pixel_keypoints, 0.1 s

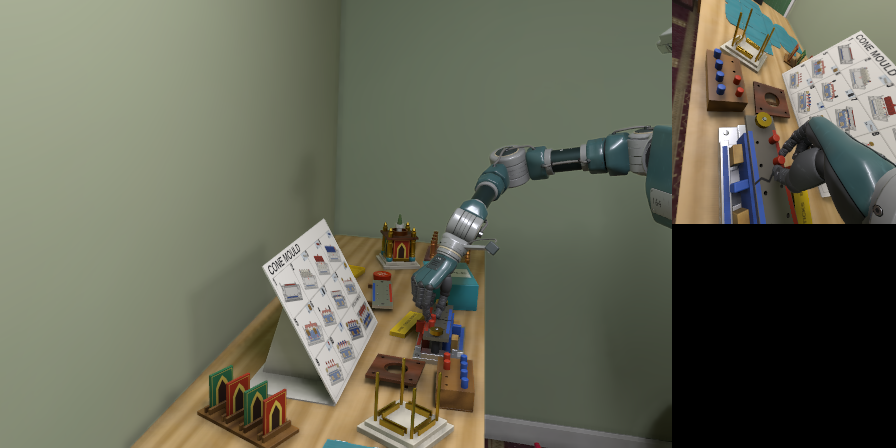R 225 211 1423, -3 97 24, -79 12 -60, 5, tips 15 32 124, 15 61 126, 7 43 74, -10 40 66, -21 39 60. Base. Camera 617, 3 -97 -24

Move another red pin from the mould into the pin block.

R598560500598633499592636502t500503500i500497500m500500500r500500499l500500500 B500500500
